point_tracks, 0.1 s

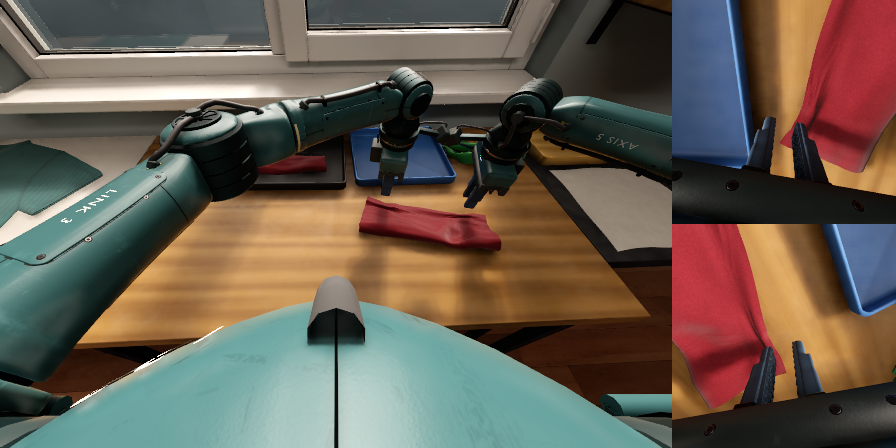R 291 -57 543, 2 56 83, 21 -81 55, 20. L 115 -86 566, 2 56 83, -20 81 -55, 20. Base. Head 0 52. Camera 431, 0 -62 -78
0: (498.0, 153.0, 0.443)
1: (470.0, 203.9, 0.532)
2: (468.4, 190.1, 0.553)
10: (395.6, 140.7, 0.466)
11: (384.9, 191.4, 0.555)
12: (386.6, 178.6, 0.576)
base: (0.000, 0.000, 0.000)
head: (0.001, 0.899)

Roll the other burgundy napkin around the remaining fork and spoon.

0: (502.4, 151.2, 0.428)
1: (473.4, 205.6, 0.513)
2: (471.3, 191.8, 0.536)
10: (396.7, 138.9, 0.451)
11: (385.5, 192.8, 0.536)
12: (387.0, 180.1, 0.559)
head: (0.001, 0.898)
